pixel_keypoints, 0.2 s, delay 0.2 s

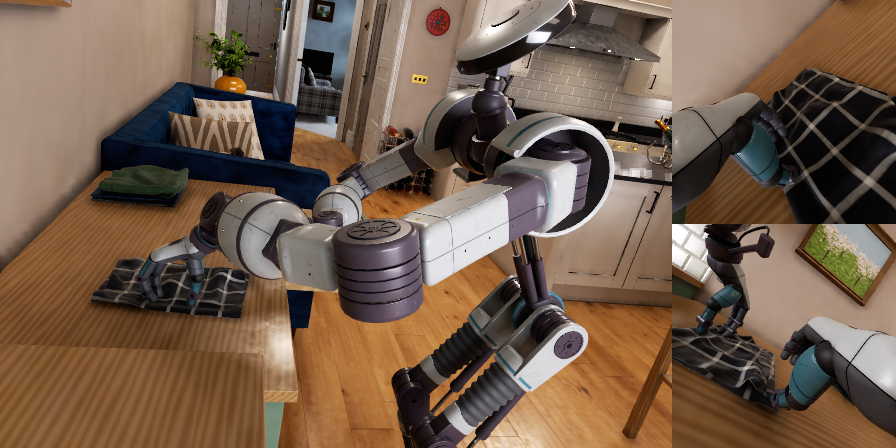R -260 80 1285, -77 63 14, -63 -69 -36, 60, tips 21 18 153, 30 99 154, 6 99 154. L -364 161 1110, -16 92 35, 97 20 -10, 60, tips 21 -18 153, 30 -97 154, 6 -98 154. Base. Camera 1436, 15 -92 -35

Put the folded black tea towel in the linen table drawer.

R429477494412542498385511495t500494500i500505500m500505500 L340536501353613501323604501t500501500i500500500m500501500 B500500500
